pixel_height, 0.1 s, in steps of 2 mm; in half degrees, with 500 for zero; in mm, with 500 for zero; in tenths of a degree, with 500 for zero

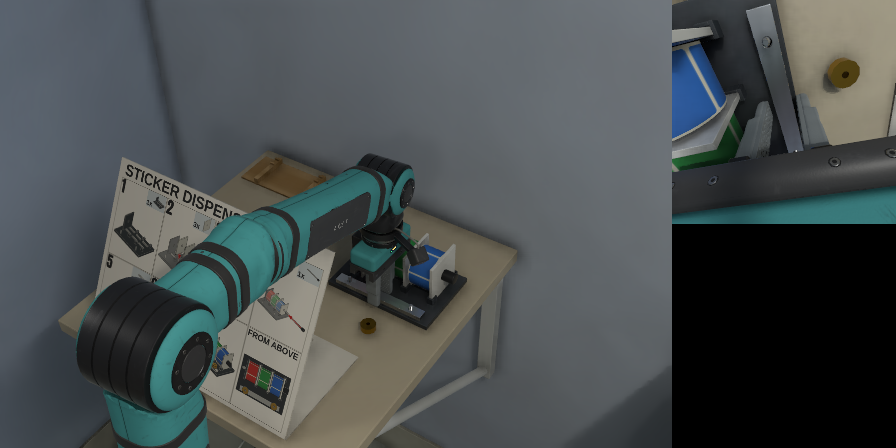R 17 1100 1088, -3 100 -4, -58 -5 -81, 27. Base. Camera 1946, -3 65 75, 100 5 0

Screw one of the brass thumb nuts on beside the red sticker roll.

R379282434500500500500 B500500500
